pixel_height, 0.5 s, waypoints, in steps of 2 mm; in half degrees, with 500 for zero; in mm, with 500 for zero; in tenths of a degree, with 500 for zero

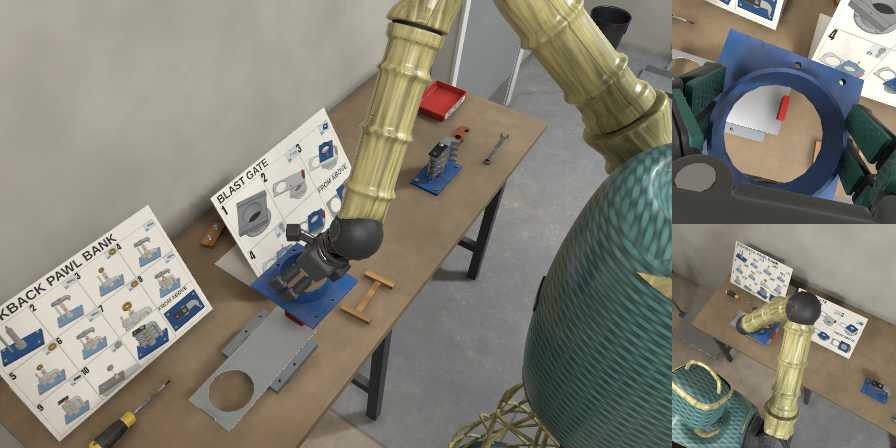R -70 892 697, -46 83 31, 56 0 83, 99. Base. Camera 2028, 0 74 68, 100 0 0

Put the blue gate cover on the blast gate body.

R265315511499496500480
